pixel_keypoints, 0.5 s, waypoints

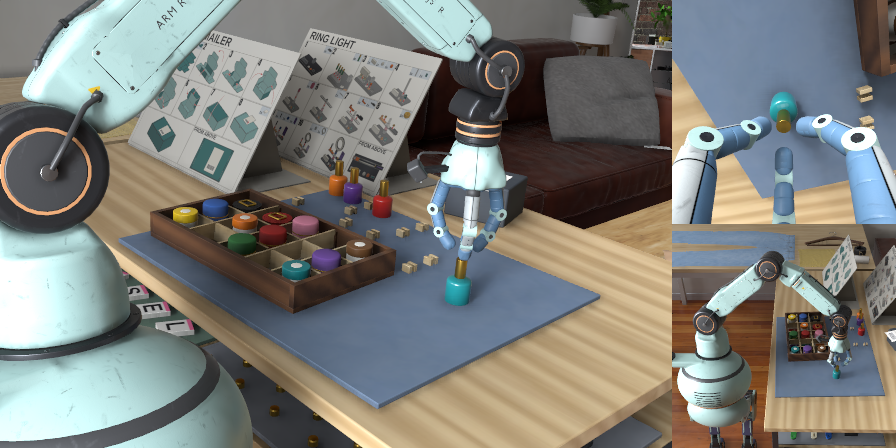R 180 28 1134, -6 93 36, 10 -36 93, 27, tips 0 -22 147, 19 11 147, -18 11 146. Base. Camera 518, 6 -93 -36

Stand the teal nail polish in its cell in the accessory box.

R634431508625557513624543501t500509500i494496500m506497500 B500500500
